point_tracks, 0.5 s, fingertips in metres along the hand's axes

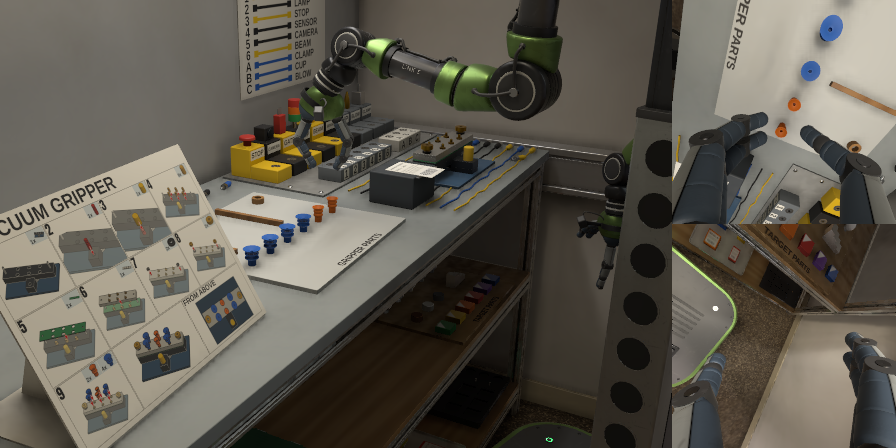R 606 78 1851, -15 64 75, -3 -76 64, 126, tips 0 -75 146, 12 74 147, -12 74 147. L -22 -128 1594, 5 94 35, -99 -1 16, 35, tips 0 27 146, 12 -26 147, -12 -26 146. Base. Camera 1440, 1 -94 -35
0: (613.4, 223.5, 1.761)
1: (600.0, 281.4, 1.804)
2: (584.8, 232.2, 1.898)
3 thumb: (0.000, -0.075, 0.146)
4 index: (0.012, 0.074, 0.147)
5 middle: (-0.012, 0.074, 0.147)
10: (320.7, 101.2, 1.551)
11: (310.6, 159.8, 1.598)
12: (337.4, 159.7, 1.589)
13 thumb: (0.000, 0.027, 0.146)
14 index: (0.012, -0.026, 0.147)
15 middle: (-0.012, -0.026, 0.146)
base: (0.000, 0.000, 0.000)

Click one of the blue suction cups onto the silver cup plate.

0: (613.4, 223.5, 1.761)
1: (600.0, 281.3, 1.804)
2: (584.8, 232.2, 1.898)
10: (296.8, 142.6, 1.523)
11: (287.1, 201.7, 1.567)
12: (314.8, 200.7, 1.564)
13 thumb: (0.000, 0.027, 0.145)
15 middle: (-0.012, -0.025, 0.146)
